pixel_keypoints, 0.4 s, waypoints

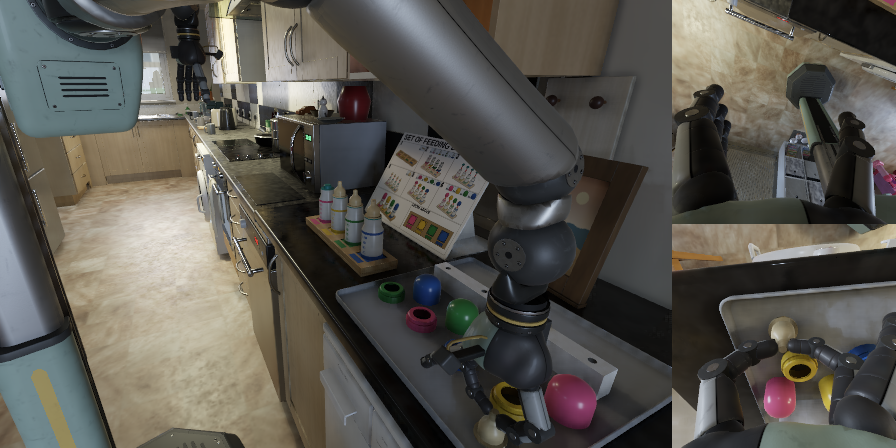R 194 240 434, 0 93 36, -41 -33 85, 9, tips 0 -15 129, 23 102 129, 0 11 131, -23 103 129. L -410 -376 1035, 0 93 38, 63 29 -72, 126, tips 0 76 145, 23 -74 147, 0 -74 147, -23 -74 147. Base. Camera 1331, 0 -93 -37

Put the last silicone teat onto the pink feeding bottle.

R661627517652756525640739506t500503498i500491508m500496497r500490508 L355242501370310500353308501 B500500500
